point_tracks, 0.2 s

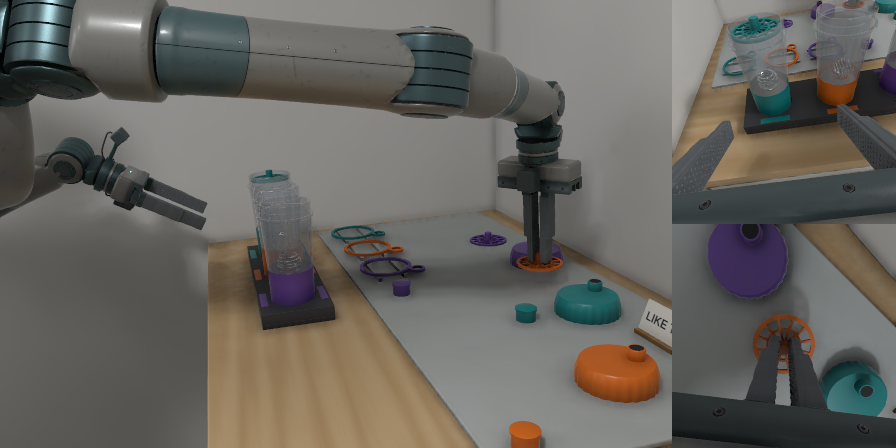R 354 51 1105, 11 95 30, 71 13 -69, 12. L -274 -21 1275, 88 39 27, 18 25 -95, 128. Base. Camera 427, -7 -96 -26
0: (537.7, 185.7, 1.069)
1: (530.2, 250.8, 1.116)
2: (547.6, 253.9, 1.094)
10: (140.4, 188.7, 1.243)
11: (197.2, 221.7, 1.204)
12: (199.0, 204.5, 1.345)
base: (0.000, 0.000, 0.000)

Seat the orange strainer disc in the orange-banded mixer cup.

0: (495.2, 163.4, 1.073)
1: (491.8, 229.8, 1.116)
2: (502.2, 231.6, 1.102)
10: (140.4, 188.7, 1.242)
11: (197.2, 221.8, 1.204)
12: (199.0, 204.6, 1.345)
